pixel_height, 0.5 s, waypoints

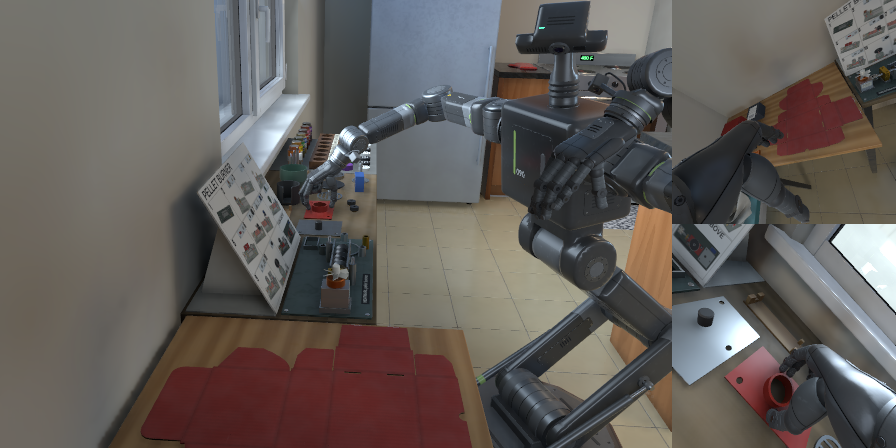R -36 608 1736, 0 100 0, -98 0 -19, 57, tips 15 11 124, 23 83 125, 6 82 125, -10 40 66, -21 39 60. L 365 295 866, 0 100 0, 96 0 28, 96, tips 15 12 123, 21 -106 124, 4 -106 125, -13 -107 122, -28 -104 102. Base. Camera 630, 1 36 93, 100 -2 0

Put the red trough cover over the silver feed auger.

R319204021500500500483t500509500i500491500m500491500r500500500l500499500 B500500500
